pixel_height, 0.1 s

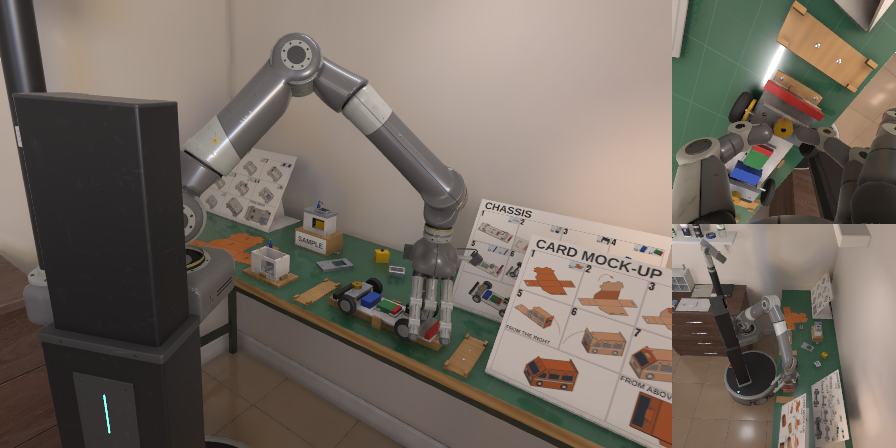R 234 475 818, -1 100 0, -15 0 -99, 28, tips 0 -27 157, 30 124 157, 0 24 161, -30 120 161. Base. Camera 539, 2 33 95, 100 -7 0

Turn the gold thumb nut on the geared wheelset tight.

R424309064501448500499t500500500i500500500m500500500r500505496 B500500500
